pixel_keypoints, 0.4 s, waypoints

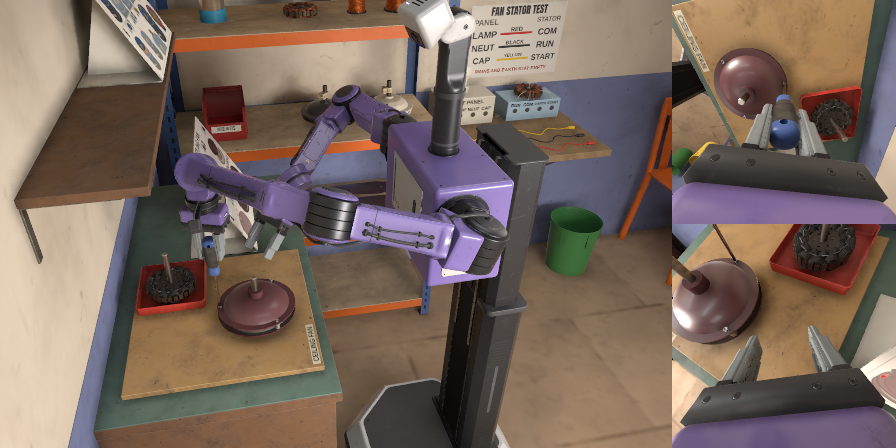R -207 67 1548, -47 88 -4, -74 -36 57, 66. L -284 65 1310, 2 83 56, -99 -8 15, 33. Base. Camera 988, -1 -84 -55

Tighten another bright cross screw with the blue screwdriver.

R443477500 L368476501375538504378545498 B500500500
